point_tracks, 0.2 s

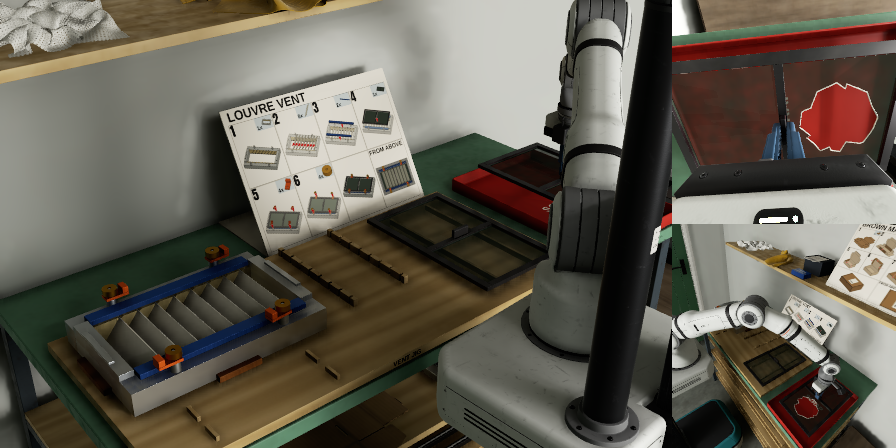R 499 -114 1888, 2 88 48, 61 37 -70, 7. Camera 886, -1 -88 -48
0: (572.4, 118.0, 1.830)
1: (561.1, 167.9, 1.897)
2: (571.2, 172.1, 1.878)

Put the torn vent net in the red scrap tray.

0: (571.3, 126.2, 1.838)
1: (561.5, 176.1, 1.903)
2: (568.8, 179.2, 1.889)
